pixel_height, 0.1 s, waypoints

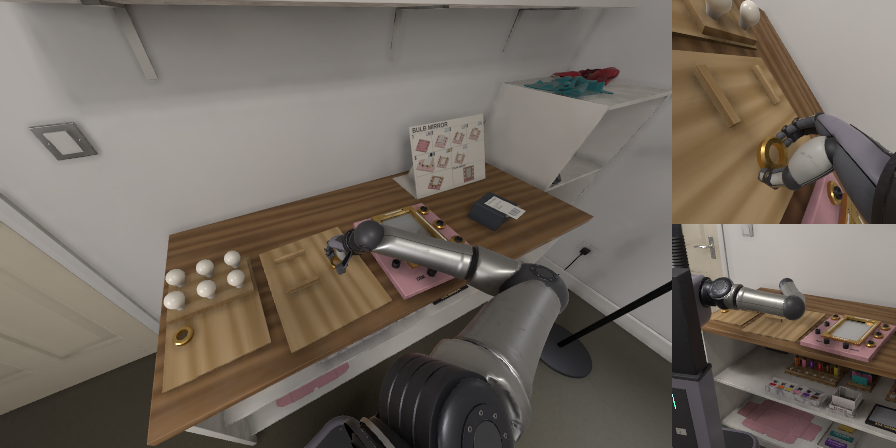R 2 532 412, 0 100 1, -63 -1 77, 42, tips 13 10 105, 20 65 105, 5 64 105, -8 34 54. Base. Head -40 43. Camera 599, 0 68 73, 100 0 0

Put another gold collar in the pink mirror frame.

R374239074499495500496t500503500i500499500m500499500r500500500 B500500500 E501500
